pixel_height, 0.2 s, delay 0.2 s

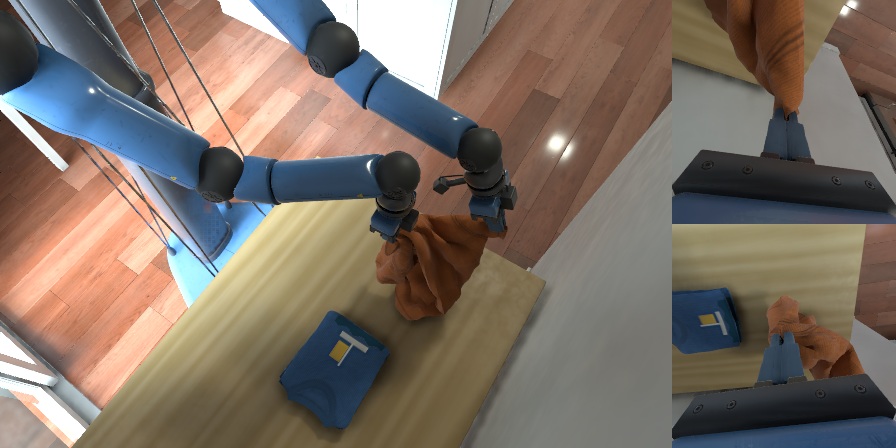R 69 888 436, 0 100 0, 52 0 85, 3. L 287 883 452, 34 93 -17, 43 0 90, 4. Base. Camera 1135, -4 89 46, 100 5 0

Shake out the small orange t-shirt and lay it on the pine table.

R390230261500500500499 L498219267500500500496 B500500500
